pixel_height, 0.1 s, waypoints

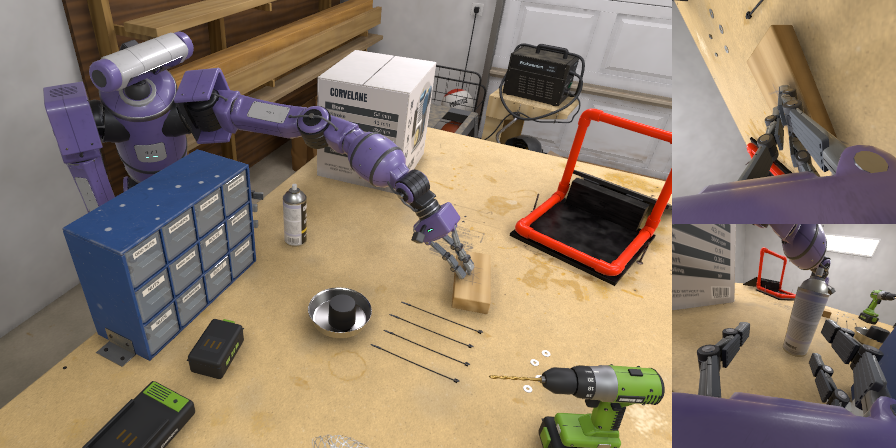R -209 811 1250, 100 2 -3, -3 0 -100, 96. L 358 834 1025, 59 71 -39, -60 71 38, 2. Camera 895, 2 57 82, 100 -3 0

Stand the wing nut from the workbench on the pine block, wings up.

R255204084501500500500 L465265060500500500512
